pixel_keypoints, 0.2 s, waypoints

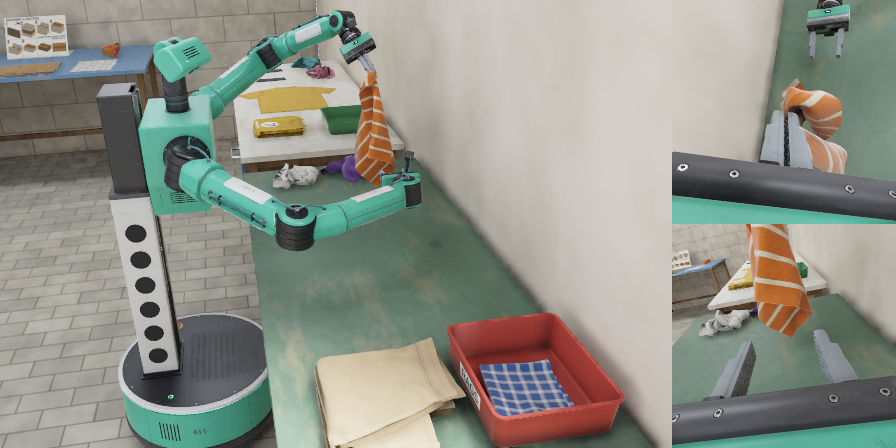R 179 -158 2015, -14 -33 93, 99 -9 11, 60. L 118 -500 2121, 47 86 -21, -87 49 8, 2. Base. Camera 968, -3 -89 -45

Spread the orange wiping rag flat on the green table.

R565440500 L517228498533274499537271500
